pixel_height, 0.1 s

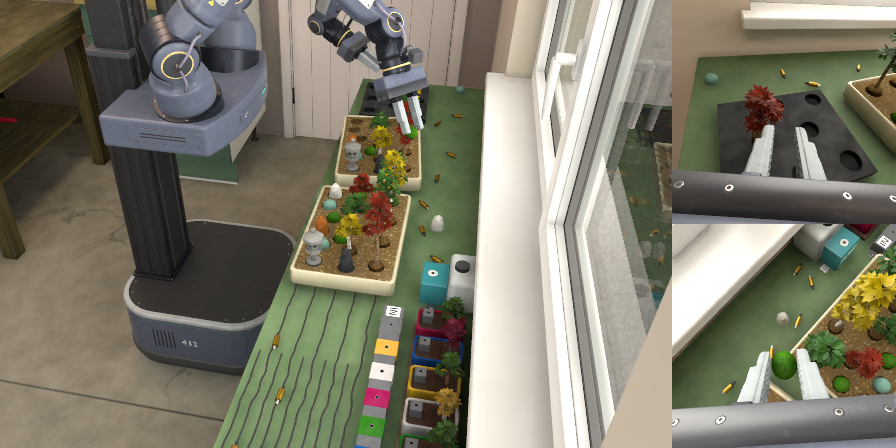R 173 698 1295, 29 86 -41, -82 0 -57, 26. L 132 809 1881, 77 47 -43, -49 -1 -87, 20. Base. Camera 917, 0 60 80, 100 -1 0

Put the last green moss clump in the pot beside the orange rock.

R390115223500490500498 L379065096498495493500 B500500500
